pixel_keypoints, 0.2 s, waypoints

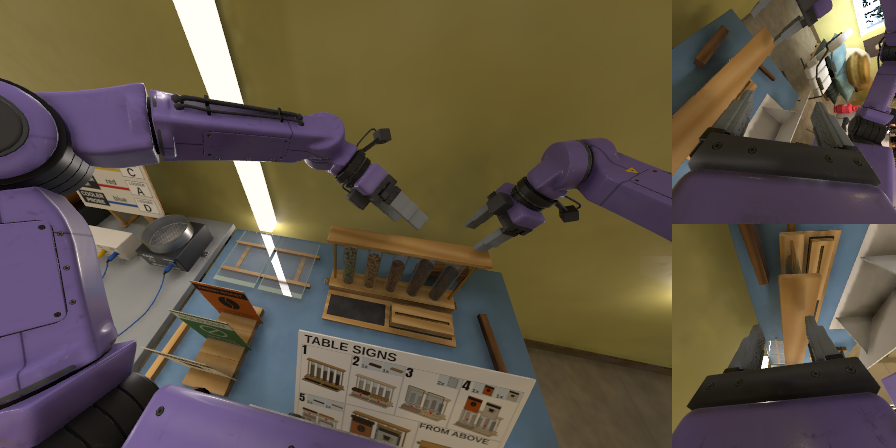R 333 26 527, -30 59 75, -7 77 -64, 58. L 135 -14 433, 76 61 23, 17 16 -97, 82. Base. Camera 1474, 0 -68 -73

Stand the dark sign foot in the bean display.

R690442588645480570658514573 L523427501582493501557483501 B500500500
